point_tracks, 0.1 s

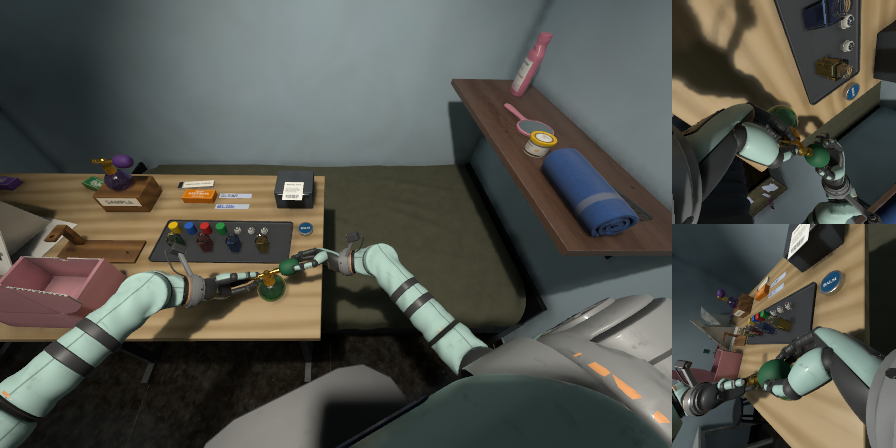R -101 98 642, -91 26 -31, -37 -22 90, 28, tips 14 16 105, 17 57 105, 4 57 105. L -187 123 613, 94 -25 24, 7 -54 -84, 3, tips 15 -32 103, 20 -48 104, 5 -48 104. Base. Head -24 48. Camera 652, 2 -64 -77
0: (338.5, 249.0, 0.679)
1: (295.5, 267.1, 0.620)
2: (291.0, 259.9, 0.664)
3: (0.014, 0.016, 0.105)
4: (0.017, 0.057, 0.105)
5: (0.004, 0.057, 0.105)
10: (198.8, 292.5, 0.584)
11: (253.0, 274.2, 0.604)
12: (254.9, 277.9, 0.623)
13: (0.015, -0.032, 0.103)
14: (0.020, -0.048, 0.104)
15: (0.005, -0.048, 0.104)
base: (0.000, 0.000, 0.000)
head: (-0.421, 0.837)

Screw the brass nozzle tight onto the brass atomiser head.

0: (338.4, 249.0, 0.679)
1: (294.8, 265.8, 0.627)
2: (291.7, 261.0, 0.657)
3: (0.016, 0.043, 0.097)
4: (0.017, 0.039, 0.099)
5: (0.004, 0.049, 0.101)
10: (198.8, 293.2, 0.585)
11: (253.5, 277.0, 0.604)
12: (254.2, 276.3, 0.623)
13: (0.013, -0.044, 0.099)
14: (0.019, -0.043, 0.103)
15: (0.005, -0.044, 0.102)
head: (-0.418, 0.836)
